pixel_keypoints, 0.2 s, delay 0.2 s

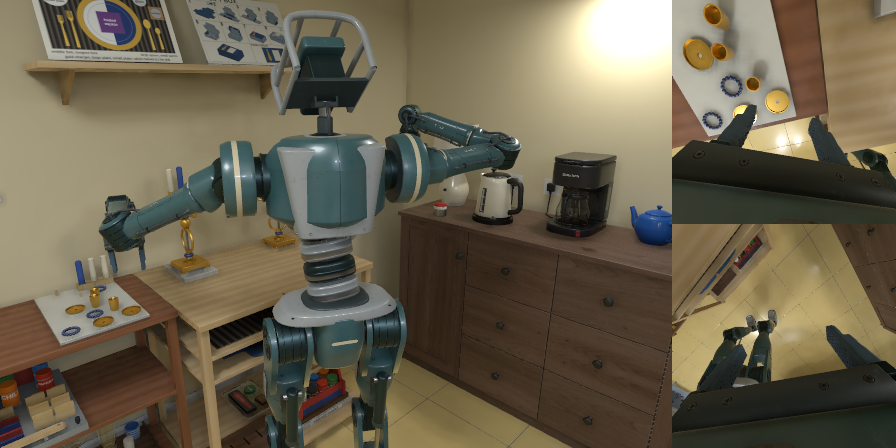R 233 -140 1465, 1 96 28, 97 -8 24, 110. L -666 139 1457, 0 94 35, 97 -9 24, 73. Base. Camera 696, -2 -96 -28

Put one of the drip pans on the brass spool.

R572379500 L288553508309601503278607503 B500500500
